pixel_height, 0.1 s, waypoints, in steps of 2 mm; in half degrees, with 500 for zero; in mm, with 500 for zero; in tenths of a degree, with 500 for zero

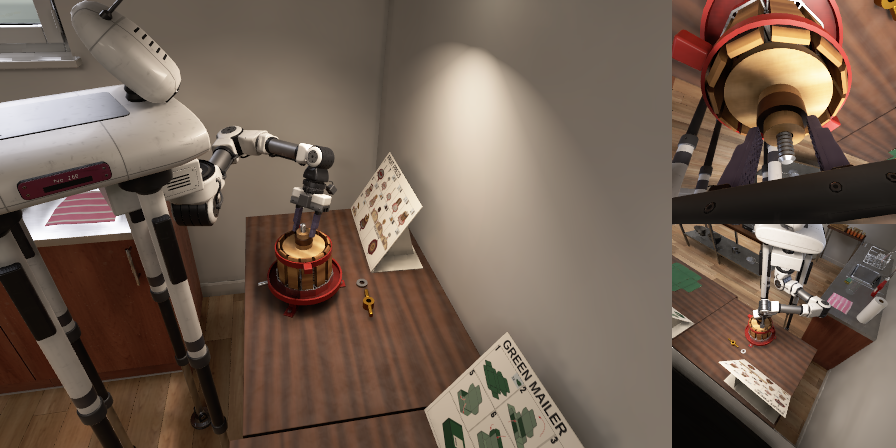R -84 713 999, -21 91 -36, 86 0 -50, 49. Base. Camera 1730, 1 57 82, 100 -2 0

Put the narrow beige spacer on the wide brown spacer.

R303229509500501500507 B500500500
